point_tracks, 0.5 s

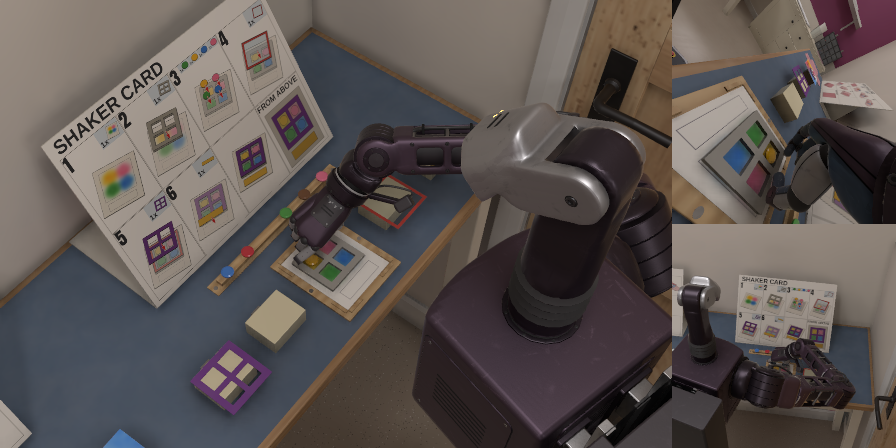R -39 35 1346, -27 38 88, -61 64 -46, 14, tips 14 21 91, 14 57 92, 5 37 54, -8 34 49, -18 34 45. Base. Camera 1150, 0 -57 -82
0: (330.4, 215.5, 1.240)
1: (316.3, 239.1, 1.354)
2: (302.4, 253.6, 1.338)
3: (0.014, 0.021, 0.091)
4: (0.014, 0.057, 0.092)
5: (0.005, 0.037, 0.054)
6: (-0.008, 0.034, 0.049)
7: (-0.018, 0.034, 0.045)
base: (0.000, 0.000, 0.000)

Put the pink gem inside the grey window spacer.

0: (339.6, 151.0, 1.304)
1: (323.5, 177.4, 1.418)
2: (310.8, 190.1, 1.403)
5: (0.005, 0.036, 0.062)
6: (-0.008, 0.034, 0.053)
7: (-0.017, 0.032, 0.048)
